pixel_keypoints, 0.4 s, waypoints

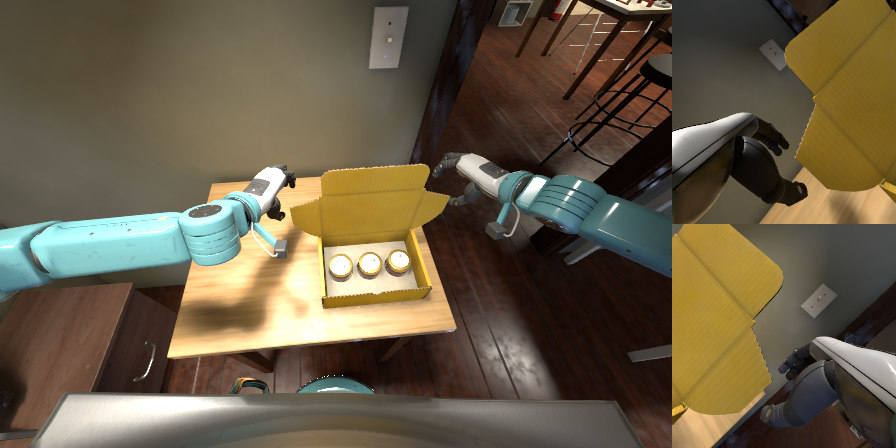R 247 -83 574, -19 18 96, -39 -92 10, 53, tips 15 13 125, 21 81 126, 4 81 125. L -110 -54 554, 11 16 98, -22 97 -13, 54, tips 15 -12 125, 21 -81 125, 4 -81 125. Base. Camera 1371, 0 -58 -82

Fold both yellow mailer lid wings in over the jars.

R642421477610476481595427483t500500500i500500500m500500500 L438443483453496486462442487t500501500i500499500m500500499
